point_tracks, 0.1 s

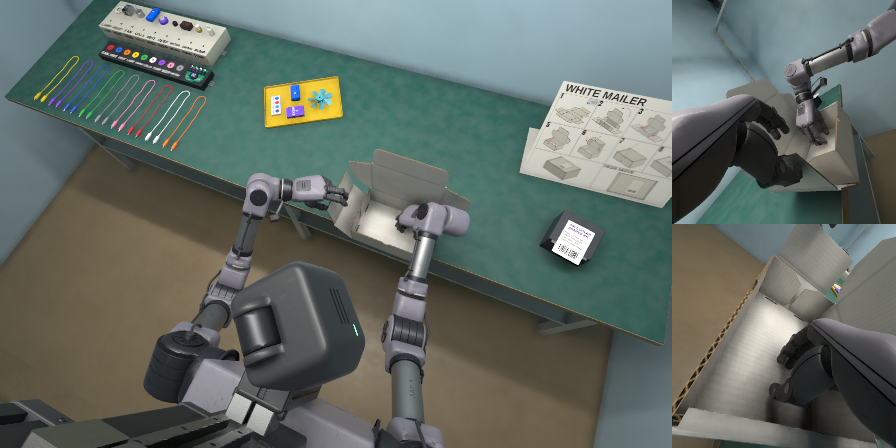R 234 26 1149, 13 39 91, -79 -52 33, 30, tips 15 24 124, 22 69 125, 5 69 125, -11 40 67, -27 37 60. L -2 -58 1063, 66 28 70, -75 25 61, 52, tips 16 -14 124, 24 -80 125, 5 -81 125, -11 -40 66, -27 -37 59. Base. Camera 1109, -10 -38 -92
0: (410.9, 216.0, 1.040)
1: (415.3, 235.4, 1.141)
2: (401.7, 227.1, 1.158)
3: (0.015, 0.024, 0.124)
4: (0.022, 0.069, 0.125)
5: (0.005, 0.069, 0.125)
6: (-0.011, 0.040, 0.067)
7: (-0.027, 0.037, 0.060)
10: (304.9, 189.4, 0.980)
11: (325.3, 206.8, 1.085)
12: (343.5, 199.9, 1.042)
13: (0.016, -0.014, 0.124)
14: (0.024, -0.080, 0.125)
15: (0.005, -0.081, 0.125)
16: (-0.011, -0.040, 0.066)
17: (-0.027, -0.037, 0.059)
base: (0.000, 0.000, 0.000)

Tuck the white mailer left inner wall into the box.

0: (410.1, 218.8, 1.051)
1: (415.9, 238.6, 1.150)
2: (401.2, 229.7, 1.169)
4: (0.024, 0.078, 0.128)
10: (289.6, 182.1, 0.992)
11: (309.0, 200.9, 1.099)
12: (327.3, 194.5, 1.058)
13: (0.015, -0.013, 0.124)
16: (-0.012, -0.040, 0.065)
17: (-0.027, -0.037, 0.060)
